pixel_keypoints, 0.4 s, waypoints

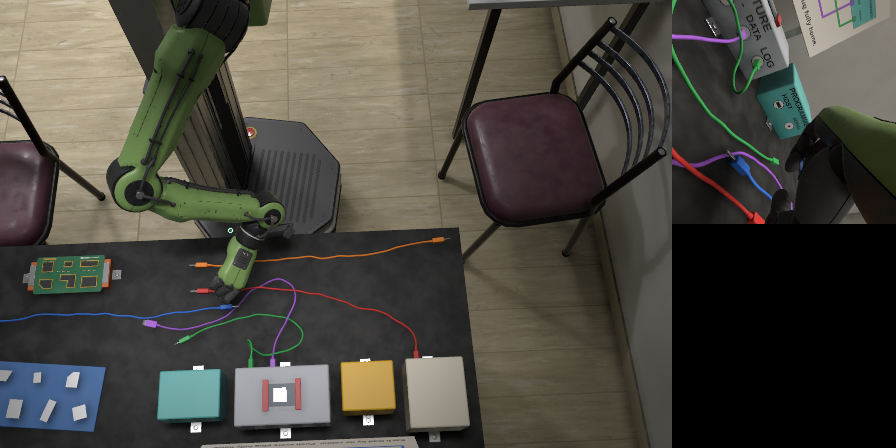R -260 142 1470, -59 42 69, -9 82 -57, 11, tips 18 29 106, 17 66 108, 7 44 74, -10 40 66. Base. Camera 1471, -2 -37 -93

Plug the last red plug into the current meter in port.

R399568517366581507366600510t499500500m500500500r500500500 B500500500
